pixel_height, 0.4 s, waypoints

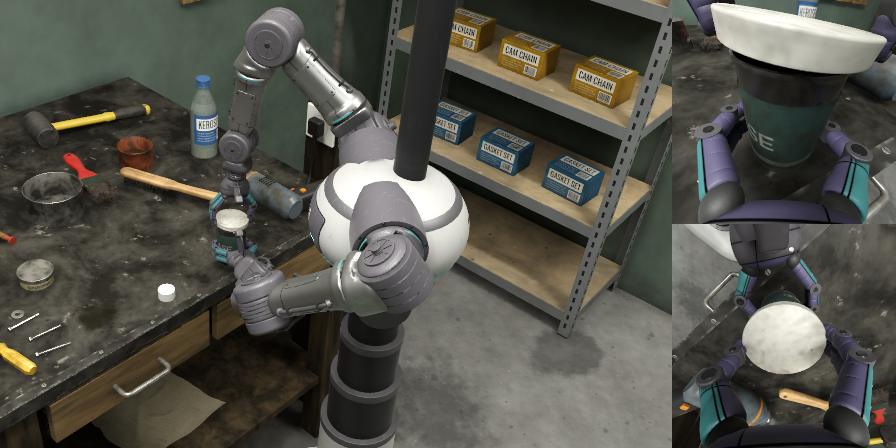R -131 892 1256, -7 100 -2, -96 -7 -29, 59, tips 0 -36 96, 8 35 97, -8 35 97. L -133 955 1255, -38 20 90, 92 1 39, 50, tips 0 31 95, 8 -30 97, -8 -30 97. Camera 990, 5 58 82, 100 -8 0

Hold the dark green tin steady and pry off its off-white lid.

R231210114502500493485t500539488i500466492m500465492 L230243035500501499485t500462485i500534489m500534489
